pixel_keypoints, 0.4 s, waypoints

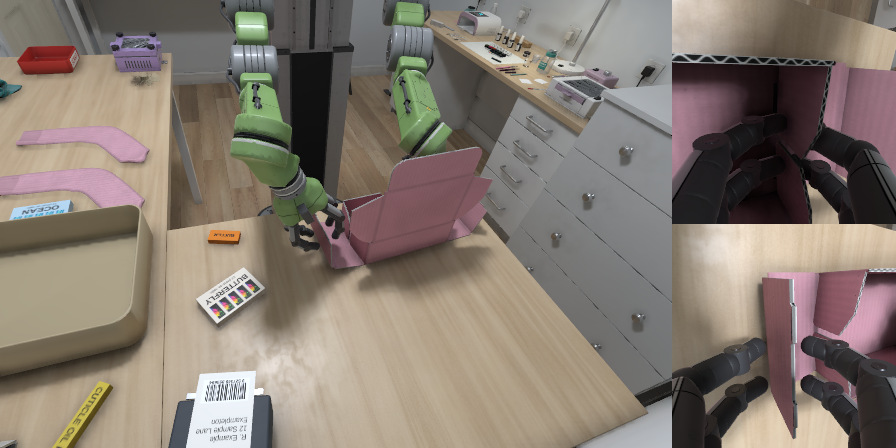R -29 18 680, 31 54 78, 88 -48 -2, 28, tips 18 -22 147, 18 22 147, -18 22 147, -18 -22 147. L 226 -23 805, 27 52 81, 88 -48 1, 0, tips 18 9 147, 18 -5 145, -18 -6 140, -18 10 142. Base. Camera 566, 8 -70 -71

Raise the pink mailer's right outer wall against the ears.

R454473513475527512492511508t500500500i500500500m500501500r500500500 L588442506596482505588488506t500476486i500530481m500510496r500487494 B500500500
